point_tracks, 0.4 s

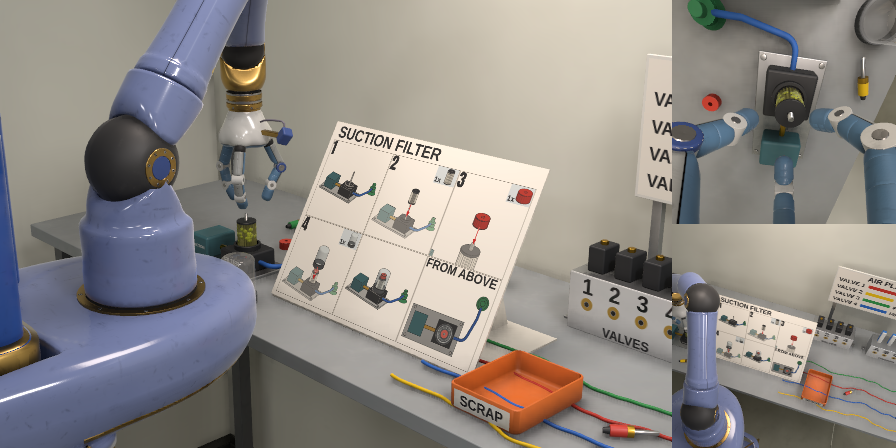R -150 -50 1726, 1 95 31, -94 12 -33, 48, tips 0 -32 147, 28 16 147, -28 16 147. Base. Camera 1448, -1 -95 -31
0: (244.1, 124.5, 1.688)
1: (265.9, 191.5, 1.737)
2: (227.1, 195.8, 1.714)
3: (0.000, -0.032, 0.147)
4: (0.028, 0.016, 0.147)
5: (-0.028, 0.016, 0.147)
base: (0.000, 0.000, 0.000)

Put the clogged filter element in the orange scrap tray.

0: (242.8, 141.9, 1.693)
1: (264.6, 208.6, 1.740)
2: (225.7, 212.8, 1.719)
3: (0.000, -0.033, 0.147)
